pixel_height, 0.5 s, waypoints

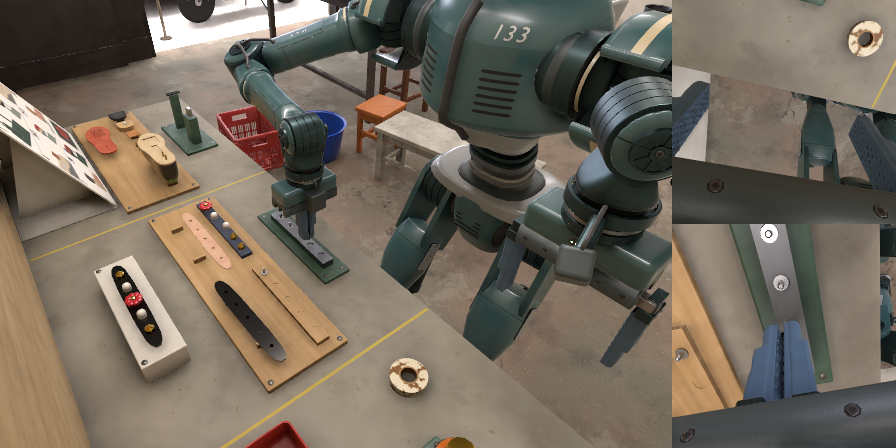R -56 559 659, -1 100 1, 79 0 61, 3. L 227 365 300, 0 100 0, -61 0 79, 110. Base. Camera 617, 0 64 77, 100 0 0

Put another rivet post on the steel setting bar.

R307234044500500500497 L555312253 B500500500
